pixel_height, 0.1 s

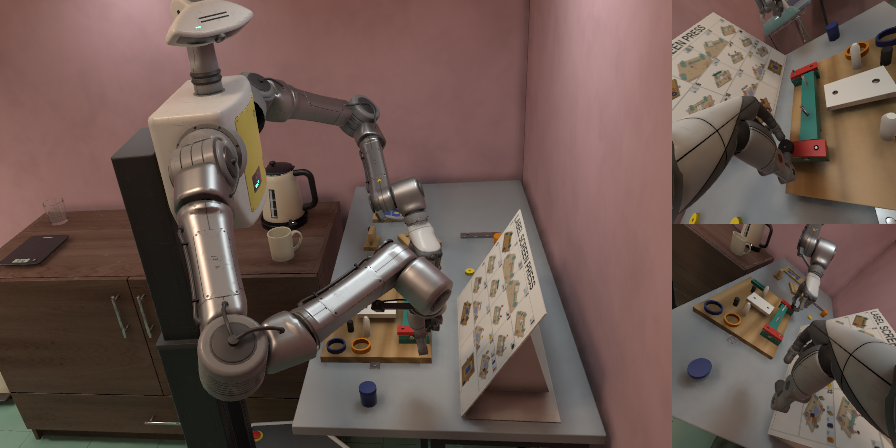R 94 771 958, 0 100 0, 16 0 99, 17, tips 16 27 122, 17 75 123, 7 47 80, -11 43 71. L 140 860 1326, -1 100 1, -33 -1 95, 11, tips 17 -33 122, 18 -71 124, 7 -49 68, -11 -47 60. Base. Camera 922, -5 45 89, 99 11 0

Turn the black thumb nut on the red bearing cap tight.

R421340151t501501500i500500500m500500500r500500500 L422277063500452499501t500501499i500499499m500501500r500501500 B500500500
